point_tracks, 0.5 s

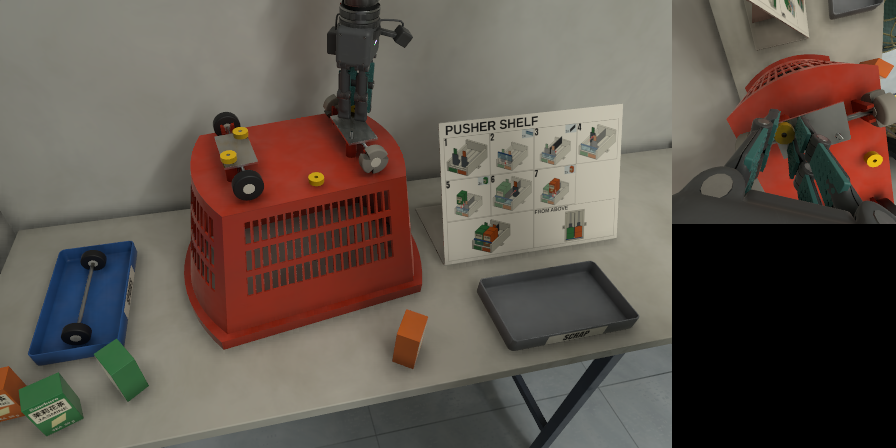R 34 -213 828, -2 73 69, -28 66 -70, 22. Base. Camera 746, 1 -73 -68
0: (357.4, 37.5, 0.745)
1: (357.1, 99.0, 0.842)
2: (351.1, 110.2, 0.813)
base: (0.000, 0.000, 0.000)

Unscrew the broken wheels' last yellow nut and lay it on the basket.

0: (358.0, 36.6, 0.746)
1: (347.3, 100.3, 0.837)
2: (362.4, 107.4, 0.819)
